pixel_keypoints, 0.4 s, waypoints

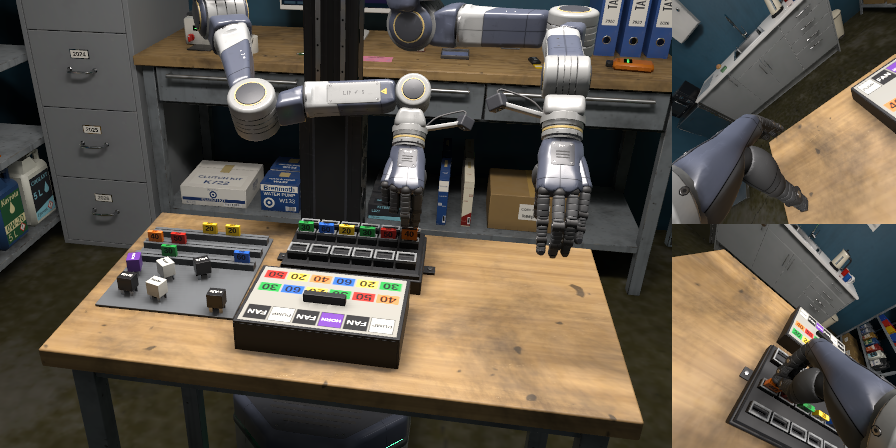R 140 -6 1288, 0 89 46, -17 45 -87, 0, tips 15 48 122, 24 48 125, 5 49 123, -10 40 63, -21 39 57. L 317 8 1059, -1 88 47, 17 -46 87, 96, tips 15 12 123, 21 -106 124, 4 -106 125, -13 -107 122, -28 -104 102. Base. Camera 1566, 0 -89 -46

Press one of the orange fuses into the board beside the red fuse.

R574417508t501502498i500499500m499500501r500500495l500501497 L716398500
